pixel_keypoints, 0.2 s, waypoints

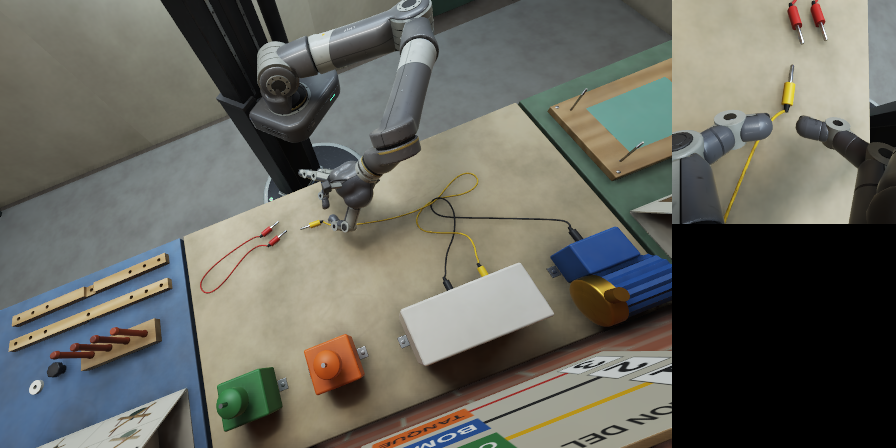R -21 -28 791, -50 49 72, -40 -86 30, 21, tips 0 -23 157, 30 125 157, 0 21 160, -30 125 157. Base. Camera 761, -16 -39 -91

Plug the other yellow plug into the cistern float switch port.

R510446503489494504483470507t500500500i500500500m500500500r500501499
